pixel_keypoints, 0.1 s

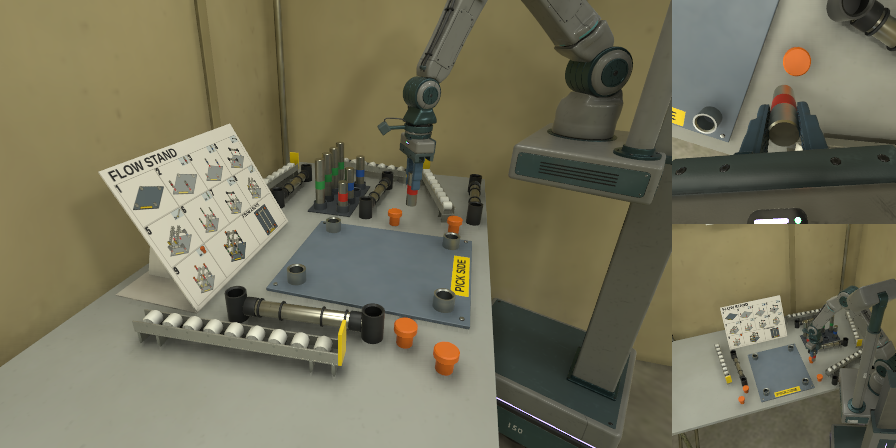R 199 -106 1037, -1 90 44, -20 -43 88, 27. Base. Camera 1227, 0 -90 -43

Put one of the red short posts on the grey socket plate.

R601380444598453458593449435 B500500500
